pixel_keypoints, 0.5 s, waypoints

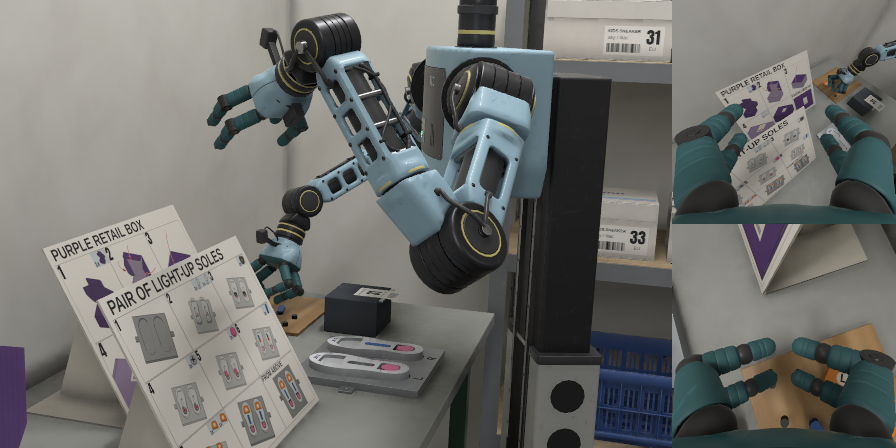R -143 156 1924, -34 91 -25, -80 -14 58, 13, tips 19 -15 109, 19 15 109, -19 15 109, -19 -15 109. L -122 -135 1380, -50 42 76, 81 -9 58, 85, tips 19 51 131, 19 -51 131, -19 -51 131, -19 51 131. Base. Camera 592, 3 -98 -19

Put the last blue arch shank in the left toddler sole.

R446530550447611548431609541i500500500m500500500r500500500 L452291500446356501381359499t500500500i500500500m500500500r500500500 B500500500
